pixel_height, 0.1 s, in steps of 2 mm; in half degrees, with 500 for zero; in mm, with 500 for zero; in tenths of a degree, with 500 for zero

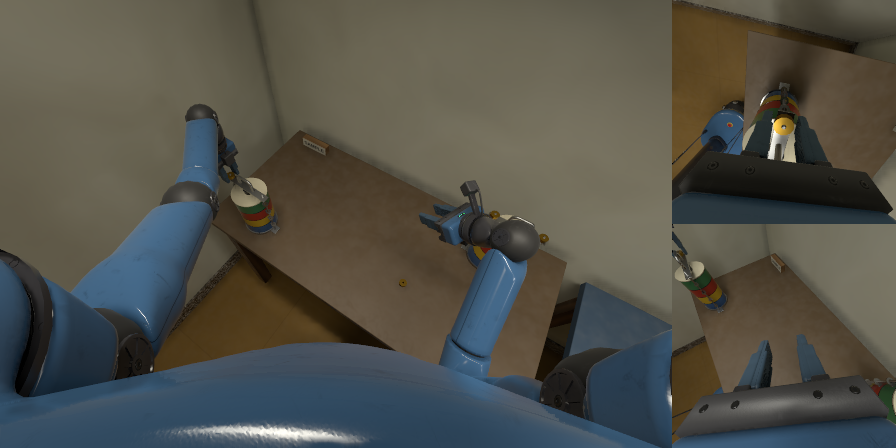R 242 589 367, -34 66 67, 85 -9 53, 36. L -355 715 603, 0 100 0, 56 0 83, 33. Base. Camera 1697, 0 87 50, 100 0 0

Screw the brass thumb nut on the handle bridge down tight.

L229174491500449500500 B500500500
